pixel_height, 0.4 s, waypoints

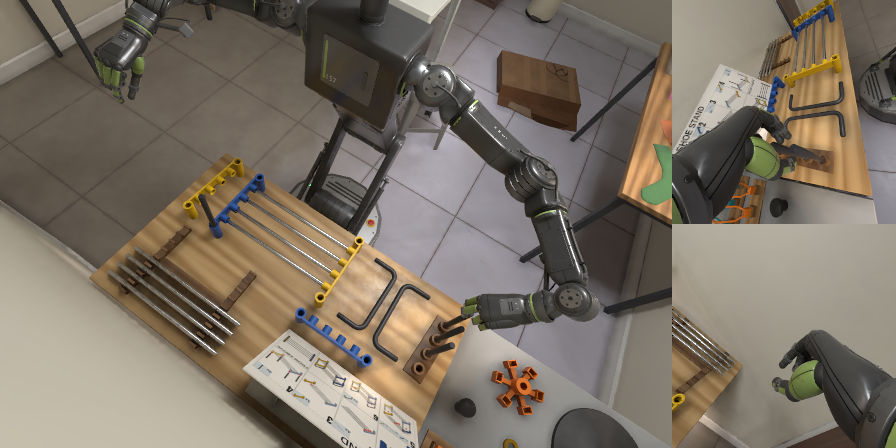R -419 633 631, -23 91 -35, -35 -42 -84, 7, tips 15 31 125, 16 63 125, 6 43 74, -10 40 66, -22 39 59. L 442 815 195, 0 100 0, 100 0 -6, 28, tips 15 -26 124, 23 -68 126, 7 -68 125, -10 -40 66, -21 -39 60. Base. Camera 1037, 10 89 45, 99 -11 0

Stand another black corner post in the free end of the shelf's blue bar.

R125095404500500500499t501500499i500500500m500500500r500500500l500500500 L469314188500500500501t500500500l500500500 B500500500
